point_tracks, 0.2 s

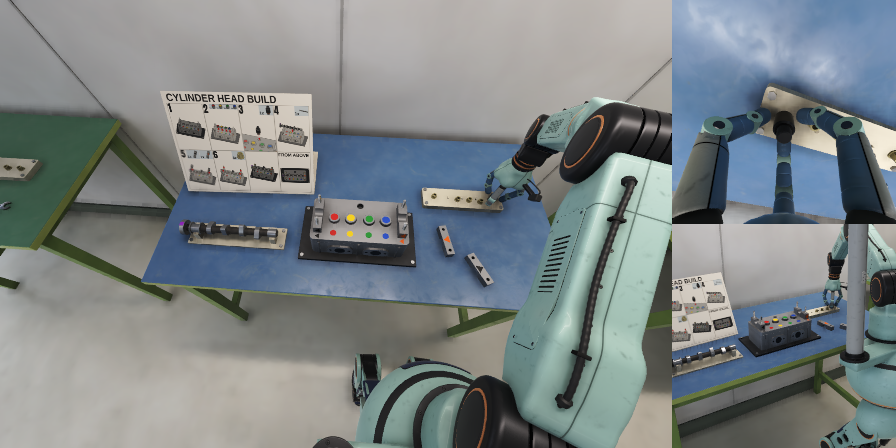R 497 -86 849, 0 50 87, -97 -21 12, 35, tips 0 -26 147, 22 12 146, -22 13 147. Base. Camera 736, 0 -49 -87
0: (515.1, 170.5, 0.745)
1: (502.0, 197.5, 0.846)
2: (483.9, 194.1, 0.852)
3: (0.000, -0.026, 0.147)
4: (0.022, 0.012, 0.146)
5: (-0.022, 0.013, 0.147)
base: (0.000, 0.000, 0.000)

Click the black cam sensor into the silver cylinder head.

0: (515.1, 170.4, 0.744)
1: (500.2, 197.1, 0.846)
2: (485.7, 194.4, 0.851)
3: (0.000, -0.020, 0.147)
4: (0.018, 0.010, 0.147)
5: (-0.017, 0.010, 0.147)
